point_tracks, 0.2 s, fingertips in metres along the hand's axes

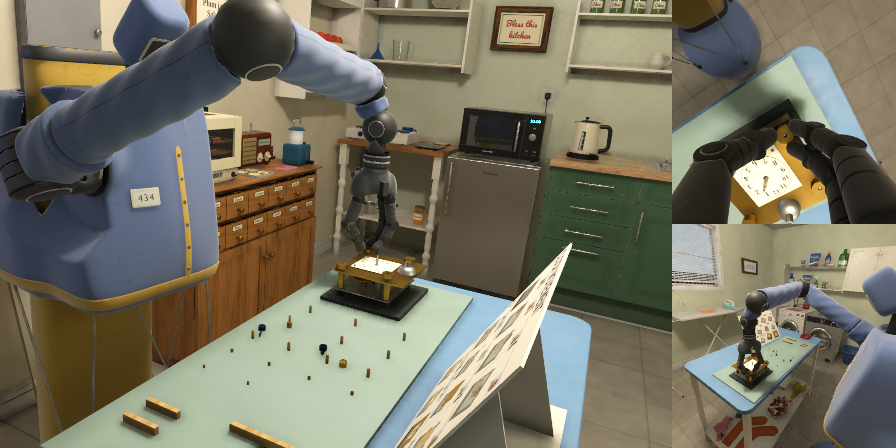R 74 43 1249, -8 96 27, 88 -6 47, 12, tips 0 -20 176, 15 14 178, -15 14 178. Base. Camera 472, 8 -96 -26
0: (372.2, 191.1, 1.216)
1: (361.1, 242.2, 1.241)
2: (372.8, 241.2, 1.256)
3 thumb: (0.000, -0.020, 0.176)
4 index: (0.015, 0.014, 0.178)
5 middle: (-0.015, 0.014, 0.178)
base: (0.000, 0.000, 0.000)

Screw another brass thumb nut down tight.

0: (372.2, 190.9, 1.218)
1: (359.8, 241.7, 1.244)
2: (374.3, 241.6, 1.254)
3 thumb: (0.000, -0.022, 0.176)
4 index: (0.015, 0.017, 0.178)
5 middle: (-0.015, 0.017, 0.178)
